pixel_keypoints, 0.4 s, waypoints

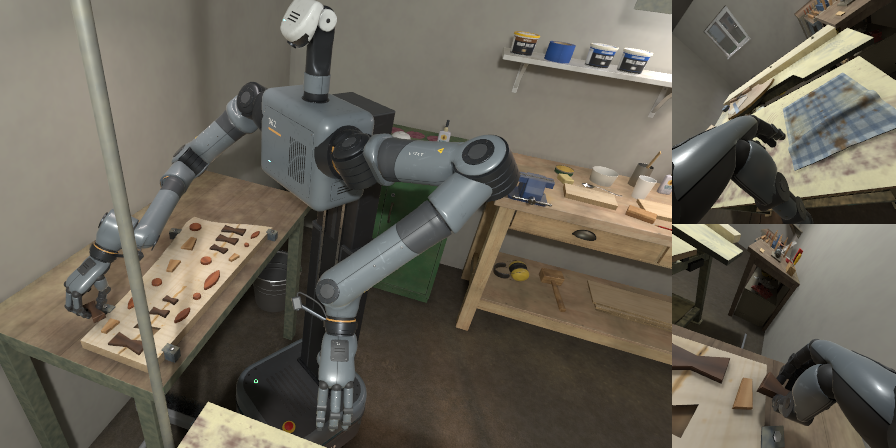R -609 212 1054, -11 84 54, -64 36 -68, 13, tips 17 33 123, 25 63 124, 6 63 124, -13 42 56. L -20 343 837, -11 84 54, -4 -54 84, 96, tips 17 13 122, 29 -106 123, 6 -107 125, -18 -107 121. Base. Camera 1725, 11 -83 -54

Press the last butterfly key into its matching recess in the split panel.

R287578499299628496291636503t501509497i500495498m500495498r500500500 L495695500 B500500500
